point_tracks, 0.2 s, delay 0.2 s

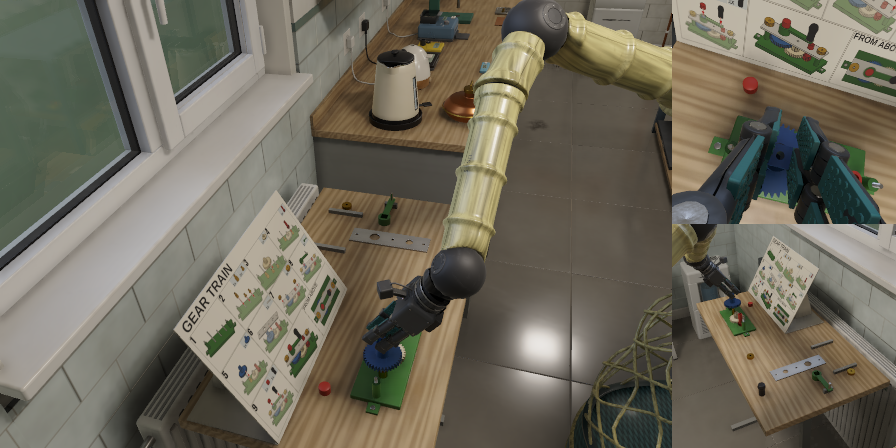R 83 208 1045, -49 57 66, 32 -58 75, 17. Camera 924, -6 -80 -60
0: (416.7, 303.6, 0.966)
1: (376.5, 341.6, 1.031)
2: (381.7, 326.9, 1.059)

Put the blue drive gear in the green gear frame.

0: (416.9, 306.7, 0.971)
1: (377.5, 342.3, 1.040)
2: (381.4, 331.3, 1.061)
